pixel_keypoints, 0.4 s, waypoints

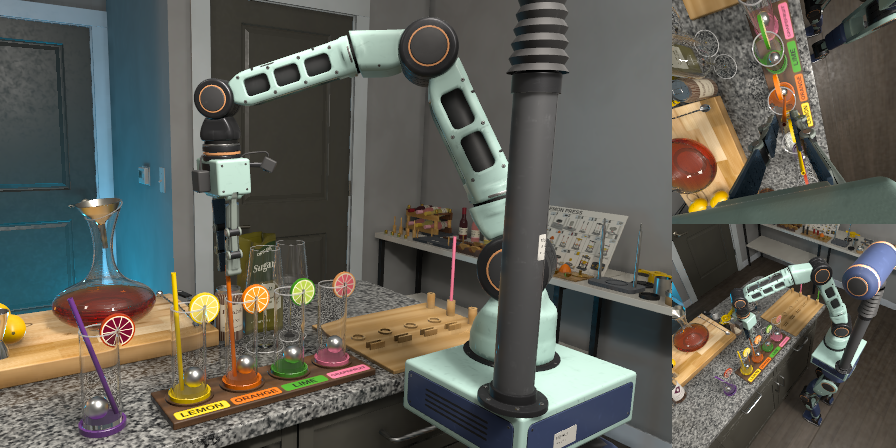R -190 66 1003, 2 98 20, 56 15 -82, 24. Base. Camera 1397, 2 -99 -16

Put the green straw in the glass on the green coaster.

R428425530426519529437525530 B500500500
